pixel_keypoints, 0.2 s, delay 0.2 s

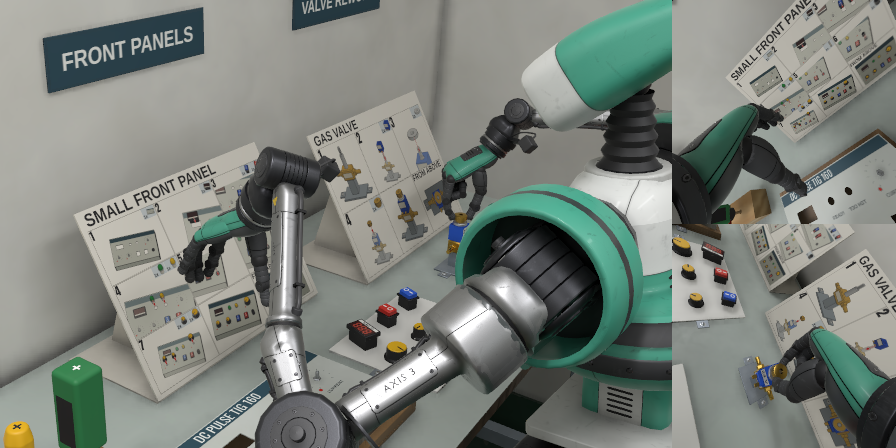R 242 -20 1700, -3 92 40, -99 3 -15, 10, tips 15 29 124, 15 63 124, 7 45 63, -10 43 56, -22 42 51. L -139 82 1199, -4 91 41, 78 28 -56, 96, tips 15 12 123, 21 -106 124, 4 -106 125, -13 -107 122, -28 -104 102. Base. Camera 779, 4 -91 -41

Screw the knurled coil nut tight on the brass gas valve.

R627396500631483501614485499t500497500i500503500m500500500r500500500l500500500 L398468500 B500500500
